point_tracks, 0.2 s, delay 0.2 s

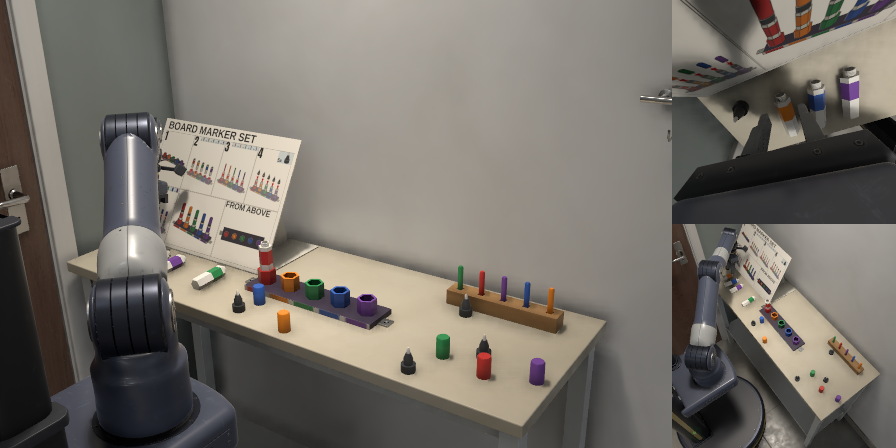R -433 16 1731, -6 96 26, 76 21 -62, 41. Base. Camera 693, -3 -93 -37
0: (143.5, 178.1, 1.700)
1: (135.9, 227.1, 1.750)
2: (152.1, 232.8, 1.713)
base: (0.000, 0.000, 0.000)

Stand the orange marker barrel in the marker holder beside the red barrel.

0: (143.6, 185.6, 1.706)
1: (136.0, 234.2, 1.756)
2: (152.2, 240.1, 1.719)
